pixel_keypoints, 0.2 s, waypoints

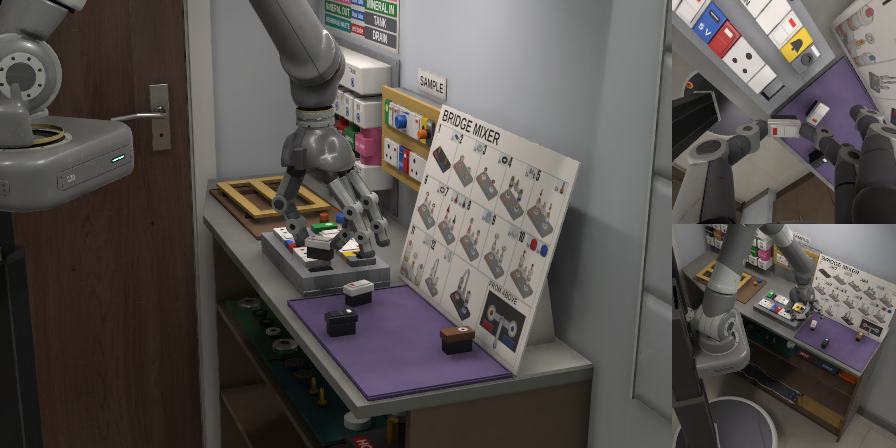R -25 17 1691, 3 96 28, 90 9 -42, 39, tips 0 -32 176, 30 95 176, 0 30 178, -30 95 176. Base. Camera 633, 0 -95 -30

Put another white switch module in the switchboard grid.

R476404504470509505487517501t500512497i500500500m500482495r500499500 B500500500
